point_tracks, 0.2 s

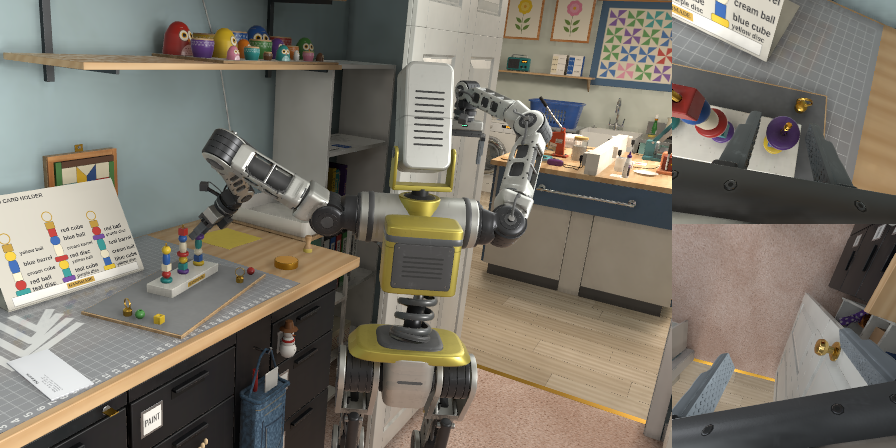R 384 -204 1913, -7 96 29, -100 -7 -1, 110. L -413 27 1842, -68 60 42, 35 -24 90, 47. Base. Camera 719, 7 -96 -29
0: (462.9, 119.2, 1.879)
1: (478.6, 159.3, 1.914)
2: (437.2, 156.3, 1.913)
10: (221.7, 207.6, 1.792)
11: (203.9, 229.1, 1.873)
12: (191.6, 234.9, 1.812)
base: (0.000, 0.000, 0.000)

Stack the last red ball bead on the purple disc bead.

0: (462.9, 119.2, 1.879)
1: (478.6, 159.2, 1.914)
2: (437.2, 156.3, 1.913)
10: (230.1, 207.6, 1.785)
11: (211.8, 229.2, 1.866)
12: (199.7, 235.0, 1.806)
